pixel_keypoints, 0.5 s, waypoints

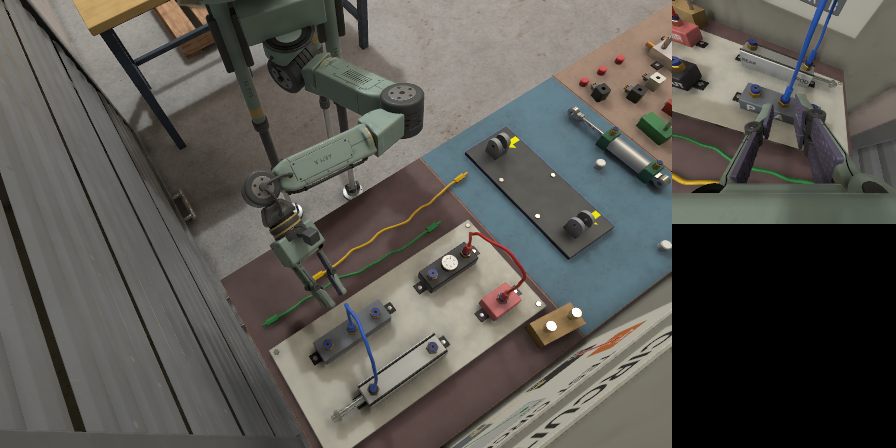R -9 136 878, 55 82 15, -70 55 -46, 27. Base. Camera 960, -9 -44 -90

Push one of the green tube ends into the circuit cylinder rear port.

R435545455472590515465618504 B500500500
